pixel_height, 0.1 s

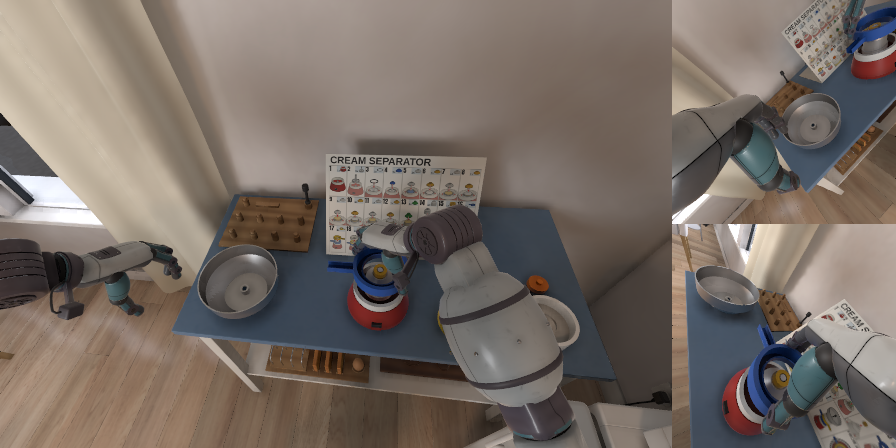R 64 640 407, -1 100 1, -63 -2 78, 119, tips 22 -15 151, 30 130 153, 6 127 155. L -422 590 339, 0 100 0, -42 0 -91, 76, tips 21 -9 153, 34 -106 154, 9 -106 154. Base. Camera 810, -4 76 65, 100 6 0

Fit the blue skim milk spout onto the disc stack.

R378269161500500500489t500527504i499482505m501489501 L153288220500500500501t500500500i500500500m500500500 B500500500
